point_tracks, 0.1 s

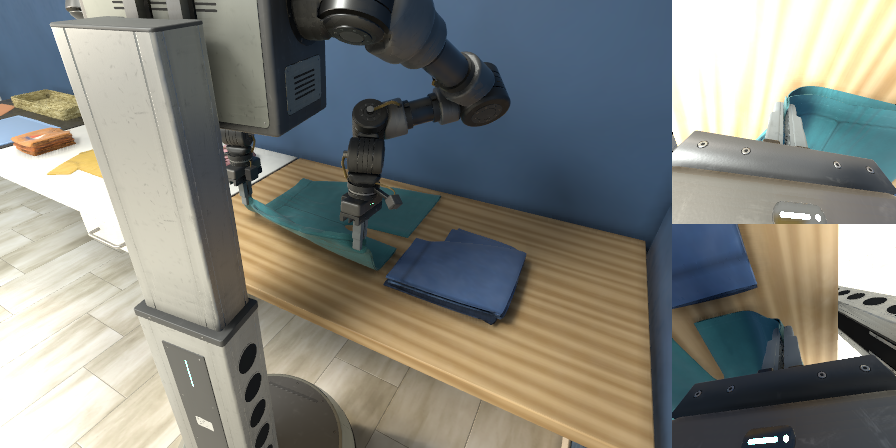R 53 44 940, -5 89 45, -53 36 -77, 3. L -266 -73 1225, 2 85 53, 53 -46 72, 4. Base. Camera 1460, -1 -85 -53
0: (361.9, 194.0, 0.887)
1: (360.3, 240.4, 0.949)
2: (355.5, 244.3, 0.932)
10: (240.6, 161.5, 1.162)
11: (248.9, 197.0, 1.234)
12: (243.3, 200.4, 1.217)
base: (0.000, 0.000, 0.000)

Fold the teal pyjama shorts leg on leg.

0: (368.0, 176.8, 0.891)
1: (365.6, 224.5, 0.952)
2: (360.8, 228.0, 0.934)
10: (243.2, 154.4, 1.163)
11: (251.2, 190.3, 1.235)
12: (245.7, 193.6, 1.217)
base: (0.000, 0.000, 0.001)
